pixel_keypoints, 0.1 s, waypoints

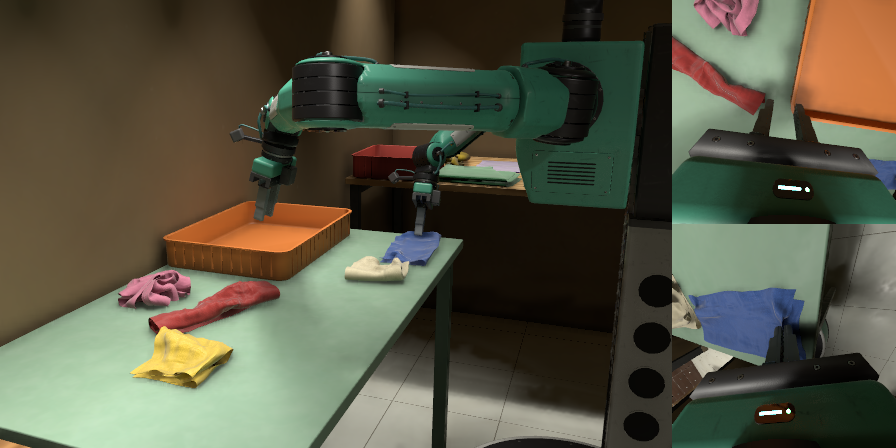R 221 20 1744, -15 98 -14, 20 17 96, 2. L -151 -25 1372, -24 91 34, 37 -24 90, 30. Base. Camera 489, -1 -97 -26

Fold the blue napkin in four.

R587445499581509497581511501 L440401500433477500422485500 B499500500
